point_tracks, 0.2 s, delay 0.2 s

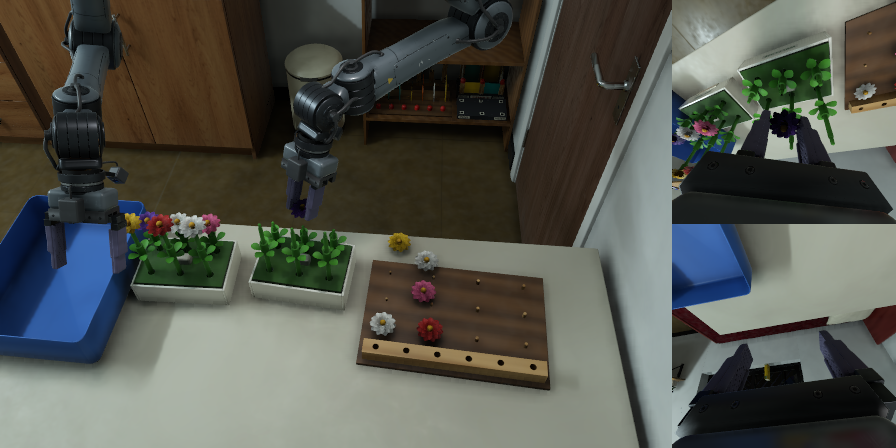R -408 63 956, -3 97 26, 99 6 -11, 94. L -65 -32 1116, -17 82 55, 76 46 -46, 38. Base. Camera 1787, -5 -65 -76
0: (82.1, 189.6, 0.925)
1: (55.5, 258.5, 0.962)
2: (120.6, 263.4, 0.949)
10: (310.5, 150.9, 1.051)
11: (312.6, 213.1, 1.103)
12: (290.3, 199.5, 1.130)
base: (0.000, 0.000, 0.000)

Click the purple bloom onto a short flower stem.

0: (81.9, 189.5, 0.925)
1: (55.3, 258.4, 0.962)
2: (120.5, 263.3, 0.949)
10: (278.3, 152.6, 1.078)
11: (280.7, 212.6, 1.131)
12: (261.0, 199.9, 1.156)
